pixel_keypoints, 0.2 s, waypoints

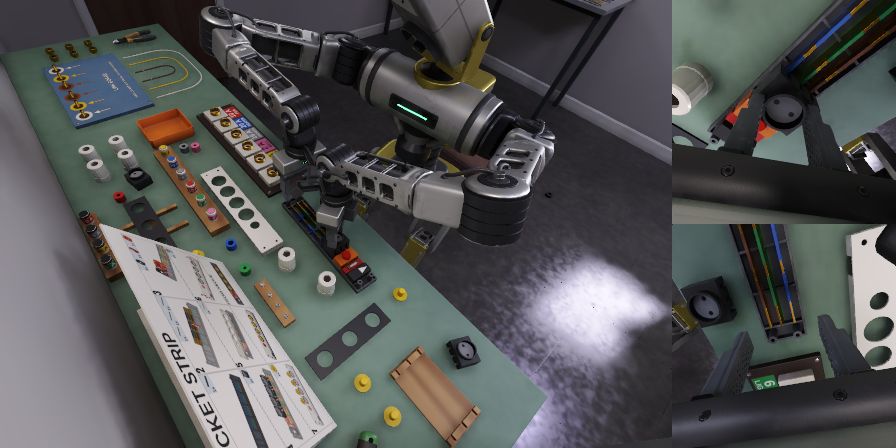R -89 -84 815, -9 61 79, -79 44 -43, 62. L -1 27 785, -1 68 74, 34 -69 64, 38. Base. Camera 696, 9 -61 -79

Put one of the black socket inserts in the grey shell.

R463389500 L499461503502506500494529505 B500500500
